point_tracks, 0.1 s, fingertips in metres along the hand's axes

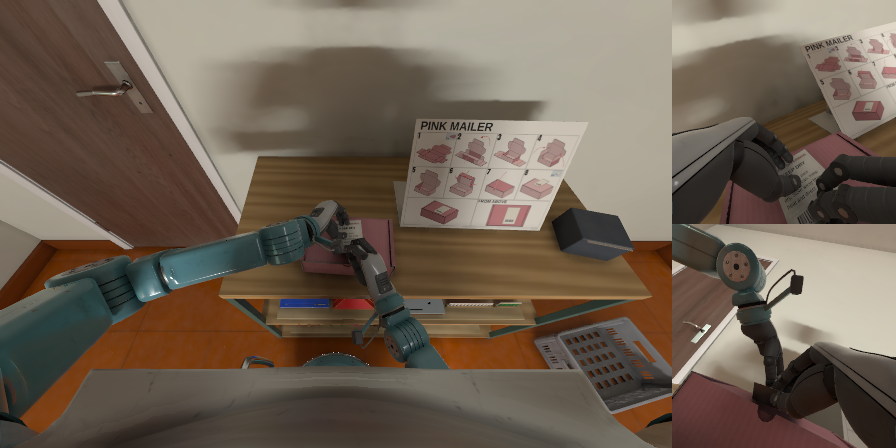R 34 65 565, -49 -39 78, 1 -90 -44, 0, tips 15 39 124, 21 53 125, 4 54 124. L 20 11 598, 48 39 79, -8 91 -41, 20, tips 16 -30 124, 21 -64 125, 4 -66 125. Base. Head 0 56. Camera 1357, 0 -56 -83
0: (380.1, 277.8, 0.471)
1: (348.6, 253.2, 0.570)
2: (348.9, 246.3, 0.561)
3 thumb: (0.015, 0.039, 0.124)
4 index: (0.021, 0.053, 0.125)
5 middle: (0.004, 0.054, 0.124)
10: (317.8, 206.4, 0.503)
11: (342.2, 234.4, 0.589)
12: (343.2, 220.3, 0.606)
13 thumb: (0.016, -0.030, 0.124)
14 index: (0.021, -0.064, 0.125)
15 middle: (0.004, -0.066, 0.125)
base: (0.000, 0.000, 0.000)
head: (0.001, 0.979)

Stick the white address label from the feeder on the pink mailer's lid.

0: (380.3, 277.6, 0.471)
1: (348.7, 254.8, 0.572)
2: (349.1, 244.2, 0.559)
3 thumb: (0.015, 0.032, 0.124)
4 index: (0.021, 0.060, 0.125)
5 middle: (0.004, 0.060, 0.124)
10: (317.7, 206.3, 0.503)
11: (342.1, 235.0, 0.589)
12: (343.2, 219.6, 0.606)
13 thumb: (0.015, -0.027, 0.124)
14 index: (0.021, -0.066, 0.126)
15 middle: (0.004, -0.066, 0.126)
head: (0.002, 0.977)
